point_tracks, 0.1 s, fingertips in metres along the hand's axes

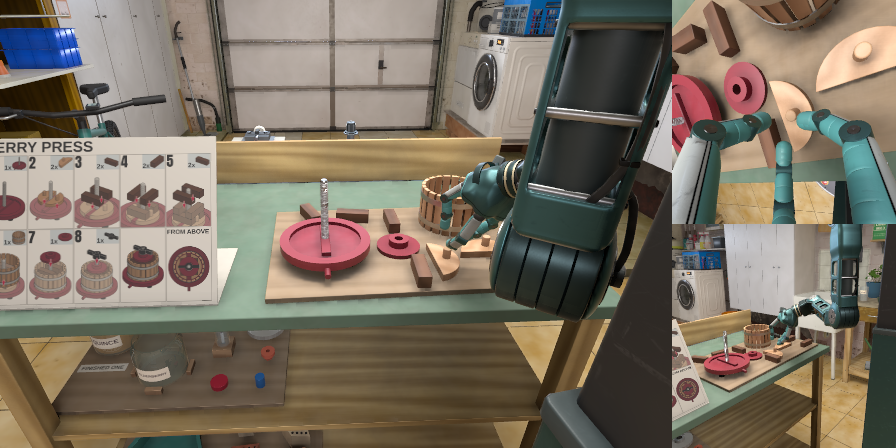R 227 18 746, -29 61 74, 56 74 -38, 31, tips 0 -24 152, 21 12 152, -20 12 152. Base. Camera 458, 0 -88 -47
0: (491.2, 190.2, 0.658)
1: (445.2, 222.4, 0.756)
2: (463.2, 242.4, 0.737)
3 thumb: (0.000, -0.024, 0.152)
4 index: (0.021, 0.012, 0.152)
5 middle: (-0.020, 0.012, 0.152)
base: (0.000, 0.000, 0.000)

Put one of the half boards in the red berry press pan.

0: (486.9, 200.0, 0.671)
1: (442.1, 230.2, 0.770)
2: (460.0, 250.3, 0.750)
4 index: (0.021, 0.012, 0.153)
5 middle: (-0.021, 0.012, 0.152)
